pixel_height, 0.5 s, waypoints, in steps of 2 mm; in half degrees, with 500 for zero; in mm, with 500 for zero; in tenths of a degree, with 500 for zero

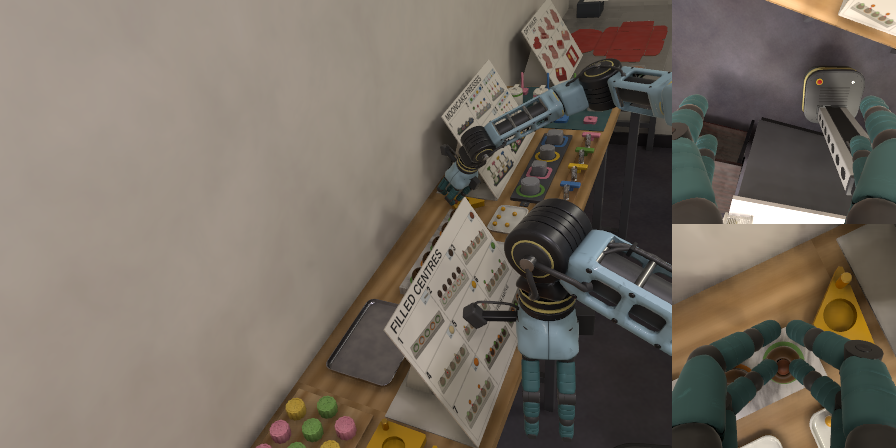R 153 875 1334, -29 87 41, 82 1 57, 3, tips 19 -10 130, 19 9 130, -19 12 131, -19 -13 131. L 145 598 464, 0 100 0, 23 0 97, 112, tips 19 66 131, 19 -66 131, -19 -66 131, -19 66 131. Base. Camera 1823, -11 56 82, 98 19 0

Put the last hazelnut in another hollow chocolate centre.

R452200464501500500501i500500500m500496498r500504499 L545381612 B500500500
